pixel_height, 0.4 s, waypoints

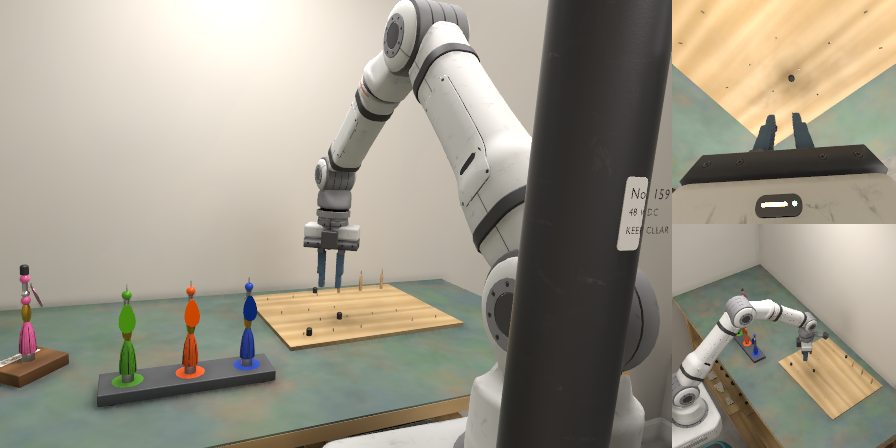R 2 270 961, 0 100 -1, 99 0 -15, 24. Base. Camera 376, 1 15 99, 100 -6 0

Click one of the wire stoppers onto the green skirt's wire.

R339299053501511500500 B500500500
